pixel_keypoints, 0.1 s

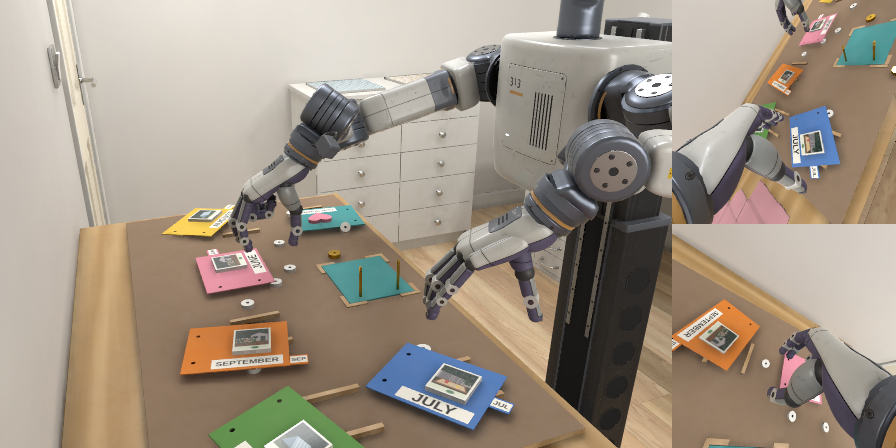R -105 26 955, 2 93 36, -99 8 -14, 57, tips 15 11 124, 24 83 126, 6 83 125, -10 40 66, -22 39 60. L 179 100 717, 1 92 38, 97 8 -23, 96, tips 15 12 123, 21 -106 124, 4 -106 125, -13 -107 122, -28 -104 102. Base. Camera 518, -2 -92 -39

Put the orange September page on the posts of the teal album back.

R420445452452554453398559453t500500500i500500500r500500500l500500500 L655484500696630500598614500 B500500500
